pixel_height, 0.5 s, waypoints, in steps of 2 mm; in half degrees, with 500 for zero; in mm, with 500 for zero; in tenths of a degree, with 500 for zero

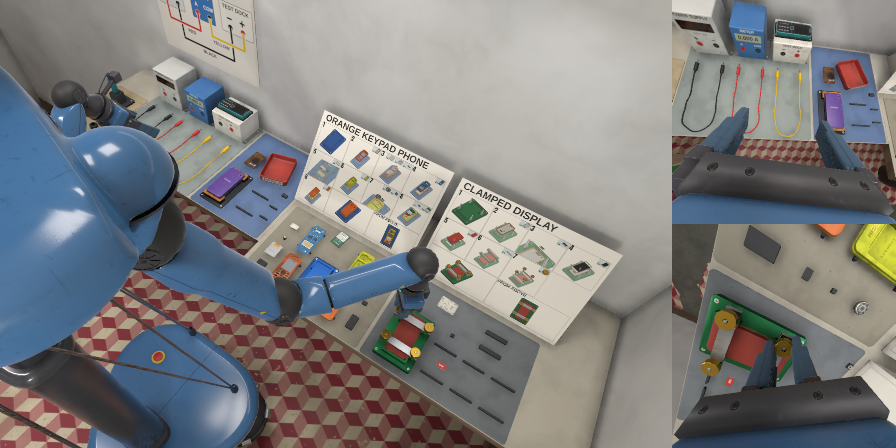R 251 1016 492, 0 100 0, -10 0 99, 24. L -488 850 958, 41 76 50, 78 0 -63, 94. Base. Camera 1879, 6 80 60, 100 -8 0

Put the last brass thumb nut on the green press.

R400308430500633500488 L141123514 B500500500
